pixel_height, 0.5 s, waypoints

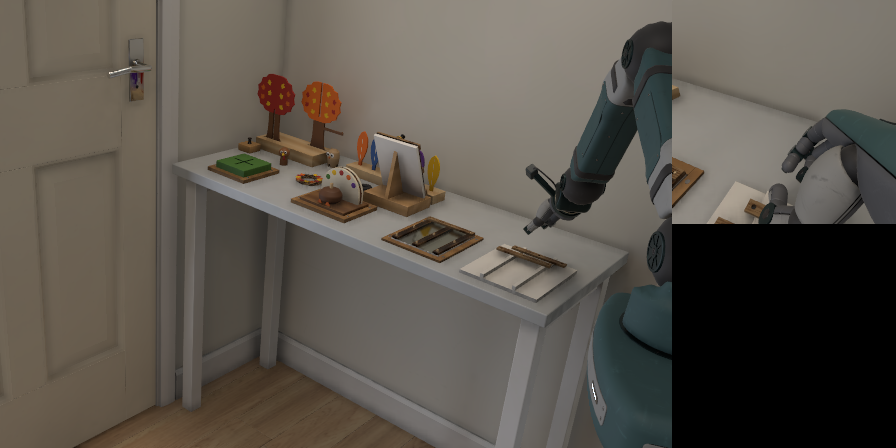R 465 613 1520, -42 84 34, 63 0 78, 8, tips 18 31 106, 18 63 108, 7 44 74. Base. Camera 681, 3 39 92, 100 -9 0

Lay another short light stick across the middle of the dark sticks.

R525252016499500500501t500500500i500500500m500500500 B500500500
